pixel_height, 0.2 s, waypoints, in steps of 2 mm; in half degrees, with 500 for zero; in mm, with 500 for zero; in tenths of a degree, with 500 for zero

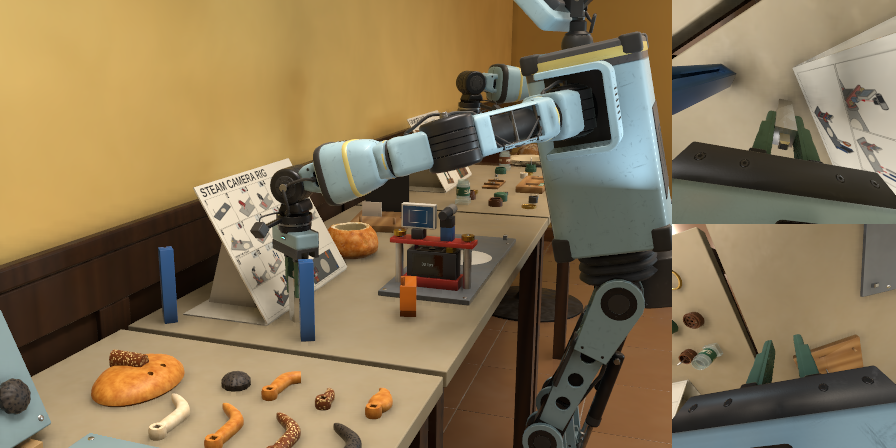R 392 317 2316, -1 100 0, -39 -1 -92, 27. L -85 462 1456, 0 100 -1, -49 0 87, 23. Base. Camera 1376, 0 22 97, 100 2 0

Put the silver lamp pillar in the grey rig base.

L295282463500500500477
